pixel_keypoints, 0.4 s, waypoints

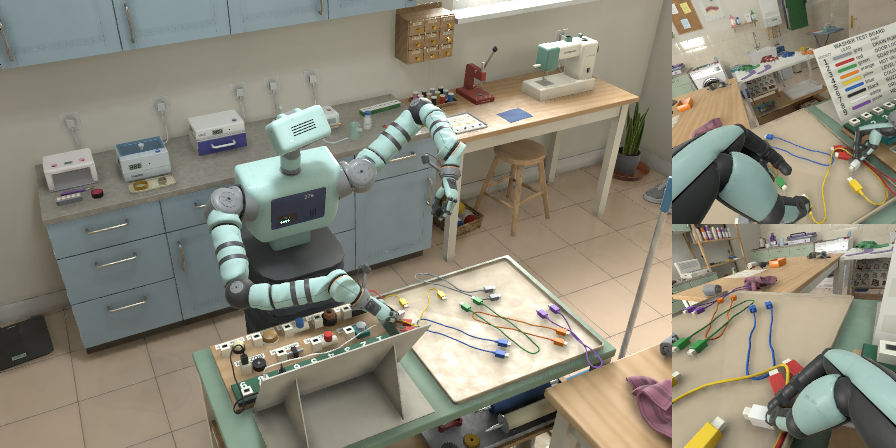R 174 262 1941, 58 24 78, 56 58 -59, 0, tips 11 33 104, 15 41 105, 6 37 55. L 304 -28 1985, -43 85 31, -41 -49 77, 15, tips 12 -20 104, 13 -59 105, 6 -36 62. Base. Camera 1320, -2 -84 -55

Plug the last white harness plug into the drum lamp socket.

R536625502555629504561639500t501488500i500516501m500500507 L619433500596479502604490498t500500500i500500500m500500499 B500500500
